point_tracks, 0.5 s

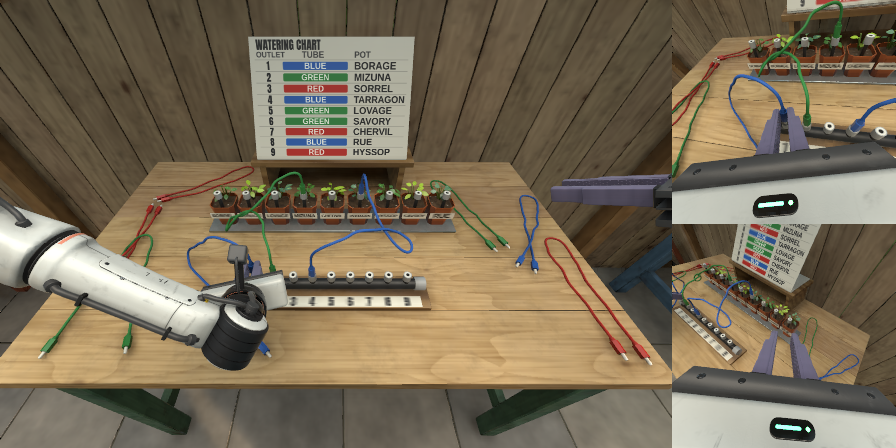R 380 -55 461, -45 -11 89, 84 -39 38, 24. L -177 94 587, -22 -16 96, 97 -18 19, 13. Base. Head 0 45. Camera 575, 0 -70 -71
0: (677.1, 189.3, 0.354)
1: (558.2, 194.1, 0.452)
2: (572.5, 184.9, 0.469)
10: (245.6, 289.9, 0.471)
11: (259.0, 266.1, 0.590)
12: (242.8, 269.5, 0.584)
base: (0.000, 0.000, 0.000)
head: (0.001, 0.792)

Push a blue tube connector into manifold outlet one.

0: (676.7, 189.3, 0.355)
1: (557.9, 194.2, 0.453)
2: (572.2, 185.0, 0.470)
10: (246.4, 291.5, 0.473)
11: (256.4, 268.8, 0.591)
12: (246.5, 270.9, 0.587)
